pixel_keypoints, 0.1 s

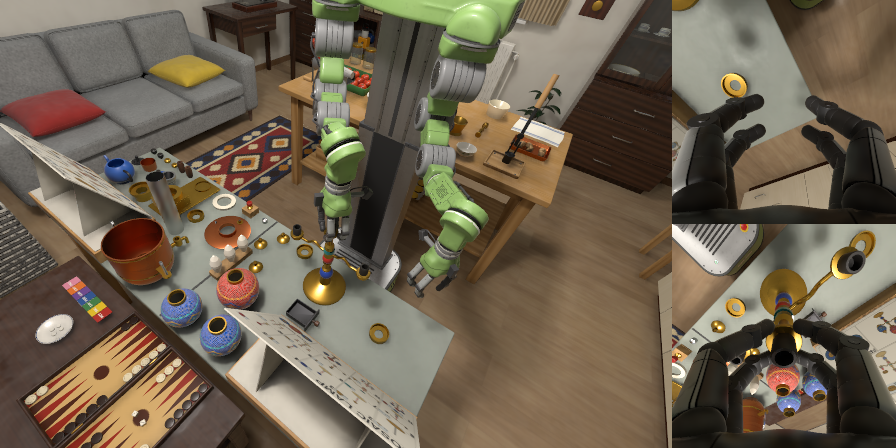R -13 19 830, -11 69 72, 29 71 -64, 18, tips 19 -16 145, 18 17 145, -18 15 145, -18 -15 145. L 245 164 846, -10 68 72, 91 -23 34, 42, tips 18 29 146, 18 -29 147, -18 -29 147, -18 29 147. Base. Camera 883, 10 -68 -72

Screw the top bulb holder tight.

R500459501495504496494513506t499512494i500481492m500483492r500518492 L604549500599583502579595498t500500500i500500500m500500500r500500500 B500500500
